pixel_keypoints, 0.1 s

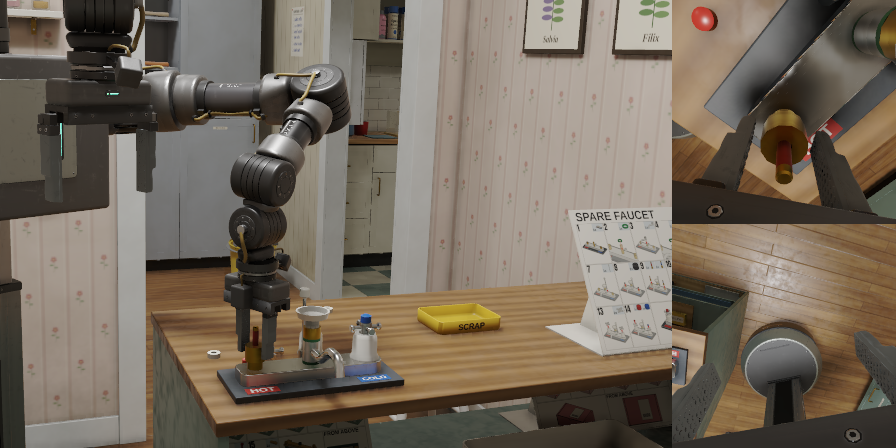R -270 -44 979, -4 98 19, -65 12 -75, 110. L -135 207 1428, -4 98 18, 77 15 -63, 46. Base. Camera 550, 4 -98 -19

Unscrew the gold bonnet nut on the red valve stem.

R265285500 L421579500425693494413674506 B500500500
